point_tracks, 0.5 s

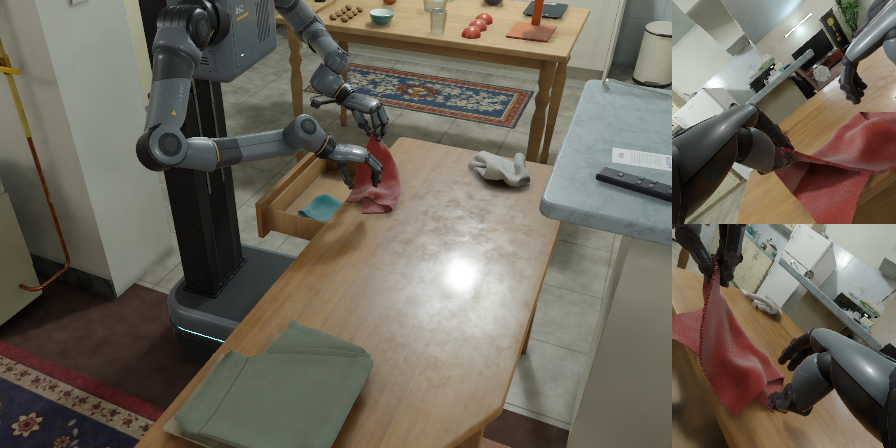R 69 -115 1670, 28 78 56, 96 -28 -10, 46, tips 17 16 124, 26 78 125, 6 78 125, -15 78 121. L 115 -250 1796, 39 86 32, -77 12 63, 0, tips 16 -39 124, 24 -53 126, 6 -51 126, -13 -48 121. Base. Camera 1657, -1 -82 -57
0: (348.7, 141.0, 1.602)
1: (349.0, 183.1, 1.673)
2: (372.9, 176.1, 1.667)
3: (0.017, 0.016, 0.124)
4: (0.026, 0.078, 0.125)
5: (0.006, 0.078, 0.125)
6: (-0.015, 0.078, 0.121)
10: (359.4, 95.9, 1.758)
11: (372.6, 135.8, 1.802)
12: (378.3, 134.3, 1.789)
13: (0.016, -0.039, 0.124)
14: (0.024, -0.053, 0.126)
15: (0.006, -0.051, 0.126)
16: (-0.013, -0.048, 0.121)
base: (0.000, 0.000, 0.000)

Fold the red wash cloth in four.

0: (333.0, 146.6, 1.638)
1: (336.0, 188.7, 1.706)
2: (361.3, 178.1, 1.702)
3: (0.017, 0.011, 0.124)
4: (0.027, 0.082, 0.125)
5: (0.006, 0.082, 0.125)
6: (-0.016, 0.082, 0.121)
10: (359.3, 95.9, 1.758)
11: (372.6, 135.7, 1.802)
12: (378.3, 134.3, 1.789)
13: (0.022, -0.076, 0.105)
14: (0.022, -0.032, 0.115)
15: (0.006, -0.039, 0.119)
